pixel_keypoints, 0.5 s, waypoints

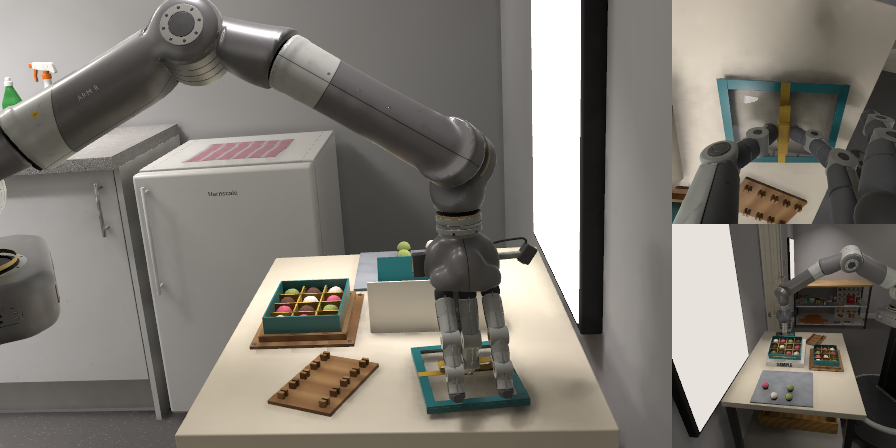R 179 181 1025, 9 97 24, 2 24 -97, 12, tips 0 -19 176, 30 106 171, 0 16 178, -30 106 171. Base. Camera 515, -9 -96 -28

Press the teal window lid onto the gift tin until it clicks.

R621500481624623476626631487t500512496i500489506m500483493r500489505 B500500500
